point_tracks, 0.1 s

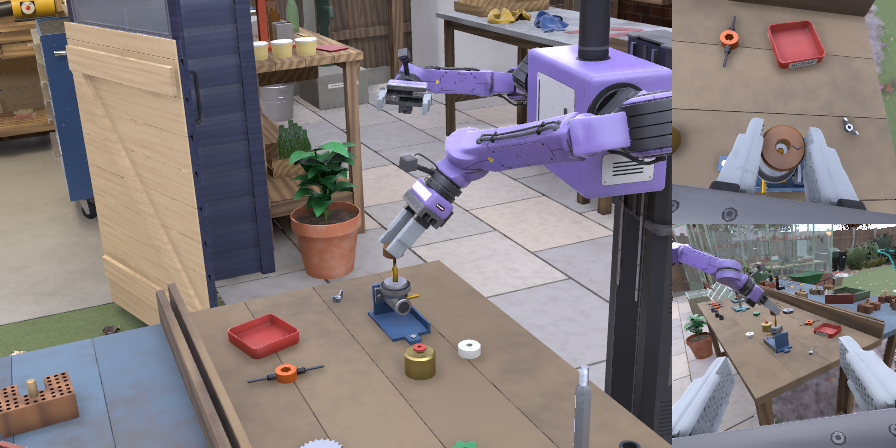R 154 -274 2022, -18 43 -89, -98 -11 15, 94. L 101 37 1559, -63 76 14, -21 -34 92, 37. Camera 1543, -6 -93 -36
0: (406.8, 89.6, 2.128)
1: (425.8, 107.0, 2.014)
2: (376.9, 102.6, 2.031)
10: (434.9, 192.1, 1.542)
11: (387.2, 237.9, 1.585)
12: (395.9, 249.5, 1.533)

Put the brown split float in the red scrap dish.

0: (406.7, 89.6, 2.128)
1: (425.6, 107.0, 2.014)
2: (376.7, 102.7, 2.031)
10: (413.3, 178.8, 1.522)
11: (365.9, 224.9, 1.568)
12: (372.1, 235.9, 1.517)
